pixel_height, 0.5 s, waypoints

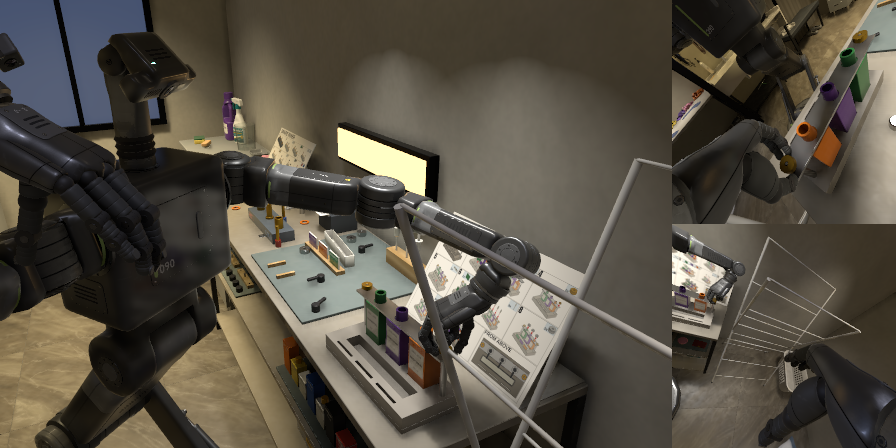R -227 188 412, 0 100 0, 100 0 -1, 96, tips 15 -12 123, 21 106 124, 4 106 125, -13 107 122, -28 104 102. L 198 582 805, 0 100 0, 100 0 -3, 28, tips 15 -25 124, 24 -69 125, 6 -69 125, -10 -43 56, -22 -42 51. Base. Camera 736, -1 37 93, 100 2 0

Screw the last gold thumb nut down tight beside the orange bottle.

R089251548500500500500t500500500 L445346154500406500502t500501500i500499500m500500500r500502508l501502506 B500500500
